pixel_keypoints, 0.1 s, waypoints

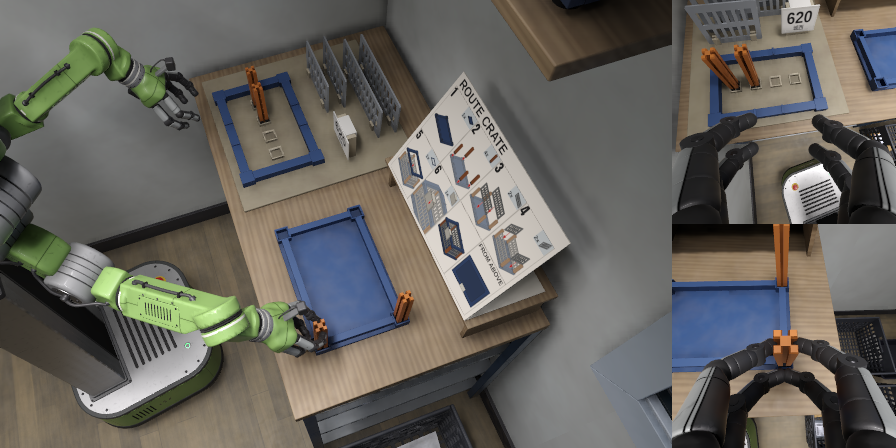R -49 220 1173, 59 21 78, 32 82 -47, 16, tips 18 -14 146, 18 18 146, -18 5 143, -18 -5 142. L -352 -277 1362, 57 30 77, 17 87 -47, 59, tips 18 37 147, 18 -37 147, -18 -37 147, -18 37 147. Base. Camera 1268, -2 -47 -88

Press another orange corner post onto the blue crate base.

R436652503474652499477666505t500516492i500478489m500484490r500516491 L312289500354347499352305501t500499500i500500500m500500500r500500500 B500501500
